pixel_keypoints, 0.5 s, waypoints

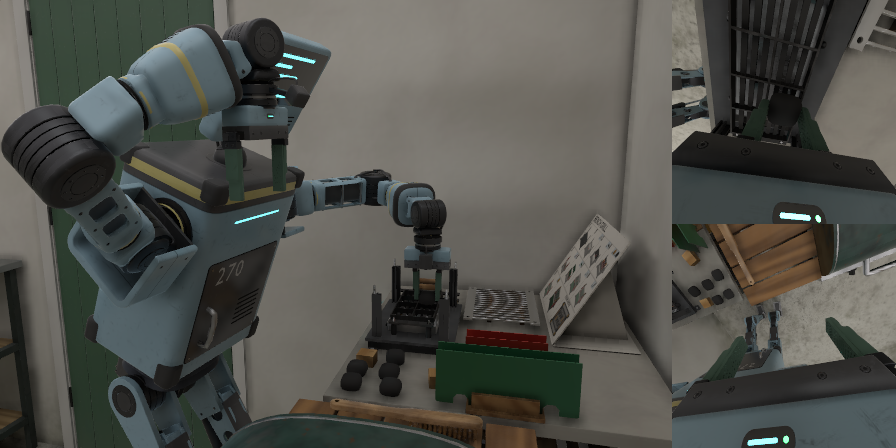R -117 -55 826, 2 98 18, -41 17 -90, 110. L 231 179 1373, 2 98 17, 96 3 -28, 41. Base. Camera 532, -2 -98 -18

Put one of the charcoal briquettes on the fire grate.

R419325500 L590546503600615504579614502 B500500500
